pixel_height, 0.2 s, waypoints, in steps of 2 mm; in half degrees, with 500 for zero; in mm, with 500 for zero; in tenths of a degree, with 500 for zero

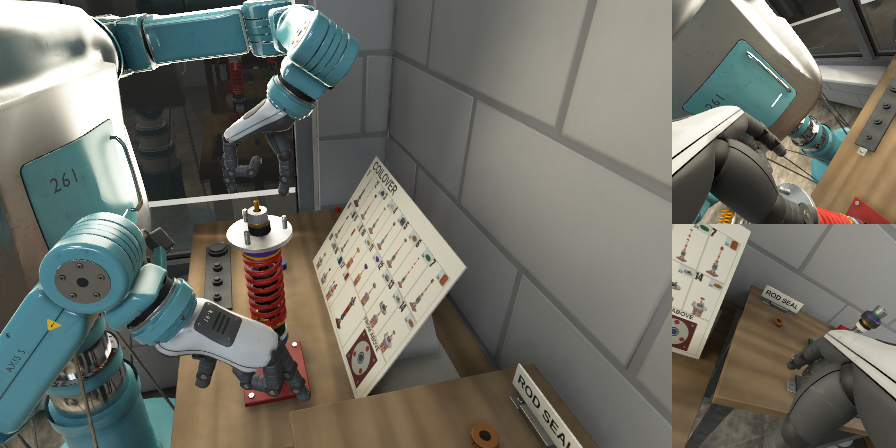R -95 409 328, 2 99 14, 99 0 -16, 72, tips 15 -12 123, 16 105 124, 6 44 74. L -118 286 590, 0 100 -3, 99 -1 -12, 41, tips 15 -9 124, 15 -87 125, 6 -43 75. Base. Camera 1329, 0 51 86, 100 0 0

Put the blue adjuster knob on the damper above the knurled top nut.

R251385460500500500499t500500500i500500500m500500500 L260191506499485501482t500487500i500513500m500500500 B500500500
